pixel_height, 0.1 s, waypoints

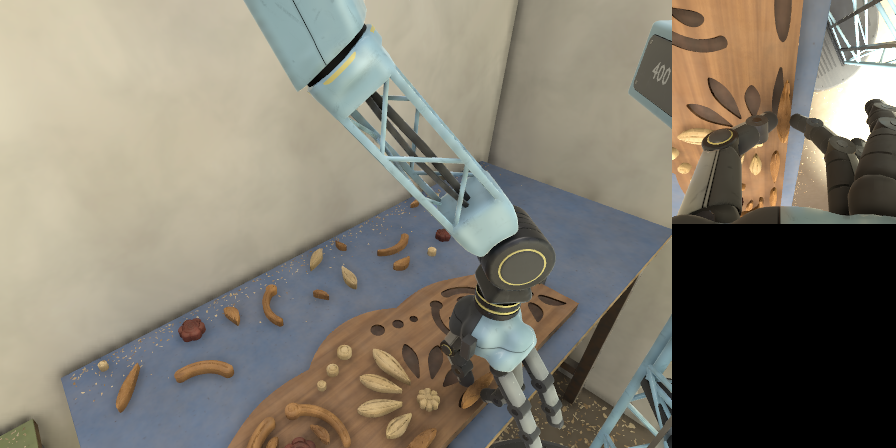R 209 591 393, 2 100 -2, 65 -3 -76, 15, tips 0 -21 176, 30 109 168, 0 18 178, -30 110 169. Base. Camera 661, -2 56 83, 100 4 0

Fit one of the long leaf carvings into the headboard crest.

R476378064500500500486t500503499i500500500m500496499r500500499 B500500501
